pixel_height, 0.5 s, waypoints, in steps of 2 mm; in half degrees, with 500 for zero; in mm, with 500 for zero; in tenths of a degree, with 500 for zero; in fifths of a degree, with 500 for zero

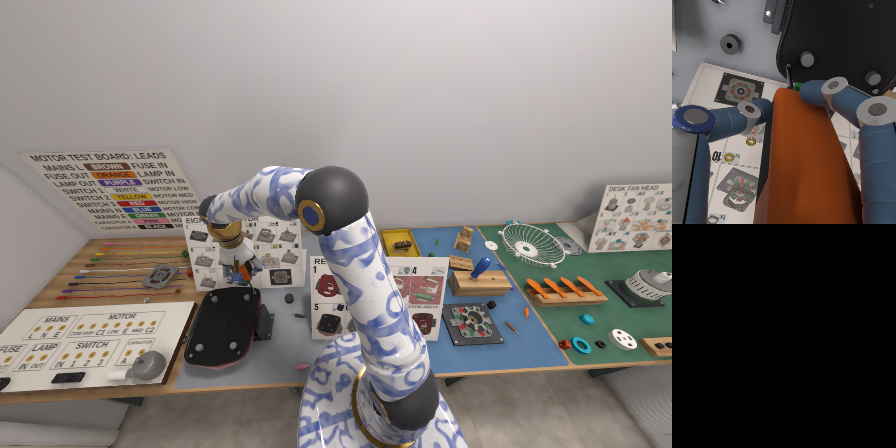R -271 584 379, -3 100 3, -98 -4 19, 34, tips 0 -18 143, 29 5 145, -21 18 144. Base. Head -15 45. Camera 1613, 0 71 71, 100 0 0

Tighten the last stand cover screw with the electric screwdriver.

R246270516500502499485t500520489i463490480m525479483 B500500500 E501500
